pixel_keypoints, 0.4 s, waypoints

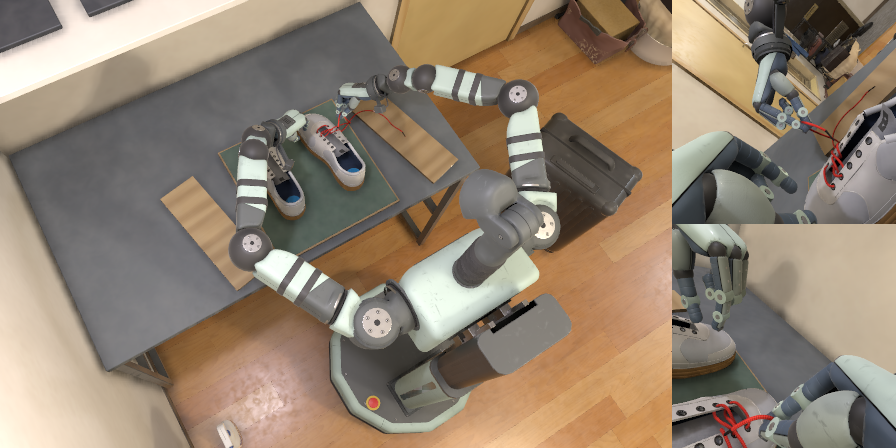R 12 -298 1562, -37 62 69, -84 -54 3, 0, tips 12 35 105, 14 43 105, 6 37 56, -8 35 50. L -92 -240 1513, 14 14 98, -61 79 -2, 9, tips 12 -24 105, 13 -55 106, 5 -36 62, -8 -34 55. Base. Camera 2260, 6 -35 -94

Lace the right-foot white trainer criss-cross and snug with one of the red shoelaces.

R517274517505336506499332506t501507498i501493498m500500500r500500500 L454341500462367500467358500t500500499i500500500m500500500r500500499 B500500500
